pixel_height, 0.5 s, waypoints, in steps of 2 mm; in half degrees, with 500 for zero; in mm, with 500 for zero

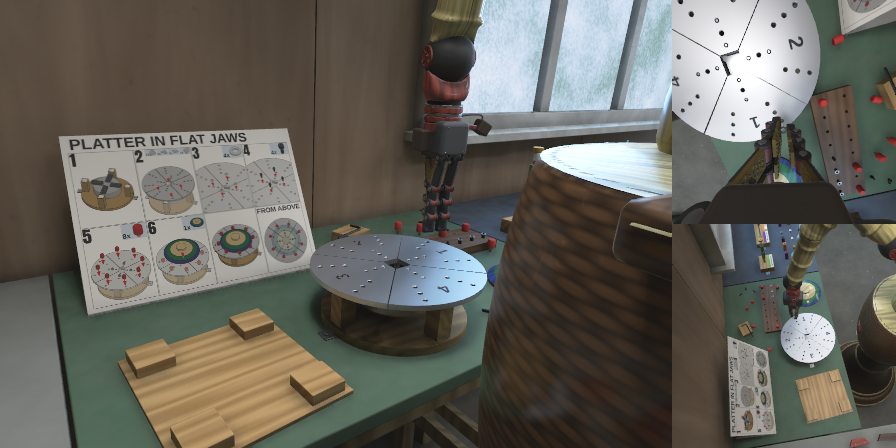R 183 248 785, 0 100 0, -34 0 94, 8. Camera 1202, 1 32 95, 100 -3 0

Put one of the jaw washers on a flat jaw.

R417236476499490500499
